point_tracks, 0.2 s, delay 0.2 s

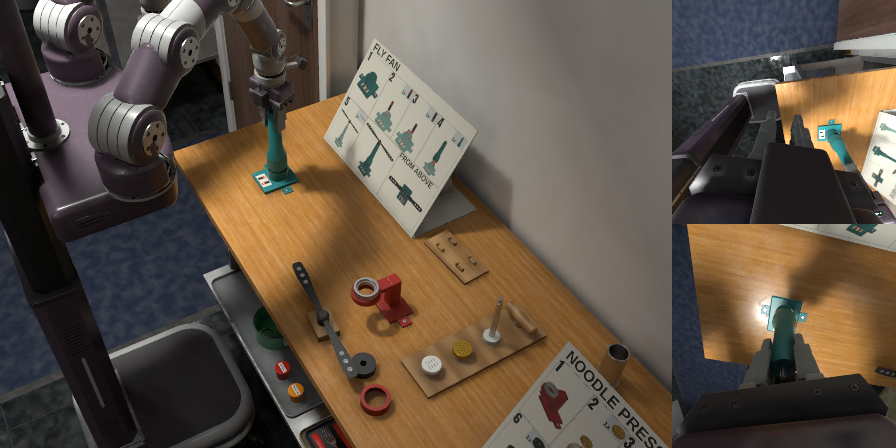R -147 -239 1805, 0 68 73, 78 46 -43, 29. L -407 -388 1839, 0 69 72, 98 -13 13, 24. Base. Camera 2121, 0 -69 -72
0: (269.8, 80.6, 1.718)
1: (265.3, 118.1, 1.816)
2: (280.6, 126.4, 1.795)
10: (157.6, 18.0, 1.752)
11: (175.1, 61.2, 1.841)
12: (156.8, 63.2, 1.836)
base: (0.000, 0.000, 0.000)

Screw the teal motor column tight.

0: (269.7, 80.9, 1.718)
1: (271.3, 120.1, 1.811)
2: (274.7, 124.9, 1.799)
10: (157.6, 18.1, 1.752)
11: (175.1, 61.2, 1.841)
12: (156.8, 63.2, 1.836)
